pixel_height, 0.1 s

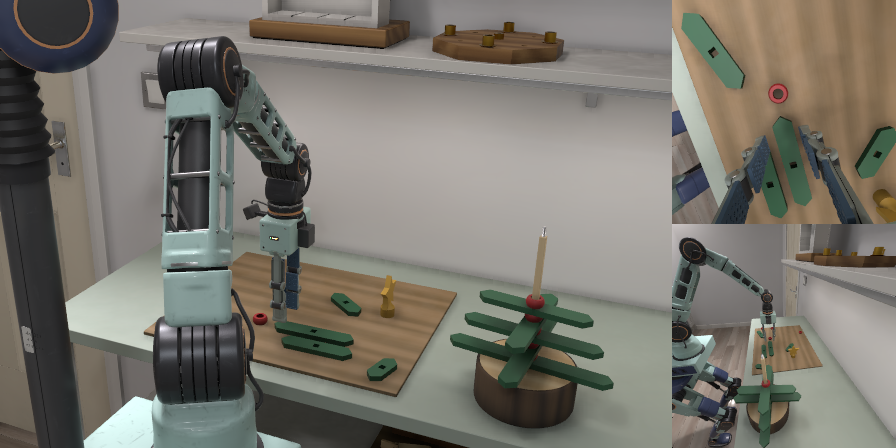R -83 683 1274, 0 100 0, 36 0 93, 44. Base. Camera 746, 1 38 93, 100 -2 0

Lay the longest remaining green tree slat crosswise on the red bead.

R286306057500500500500
